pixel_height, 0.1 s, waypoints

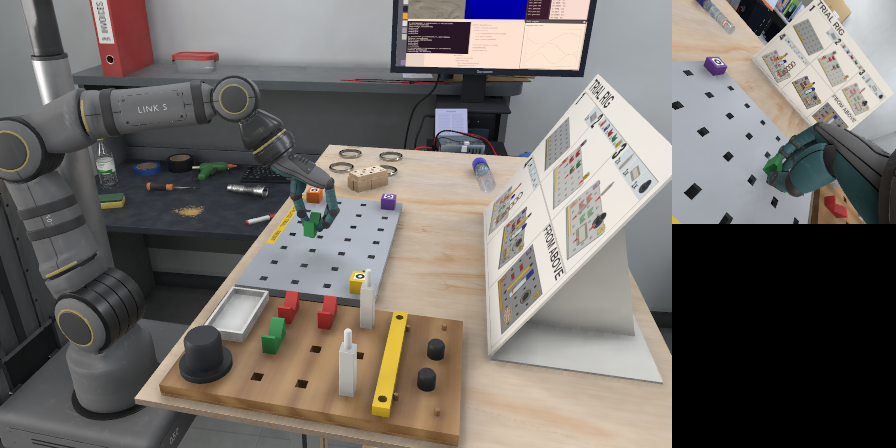R -37 369 756, 0 100 -1, 97 0 -23, 11, tips 13 28 105, 18 52 105, 3 51 105. Base. Camera 438, 0 44 90, 100 1 0

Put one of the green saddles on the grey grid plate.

R319214060501500500489t501515495i499491497m501495498 B501500500
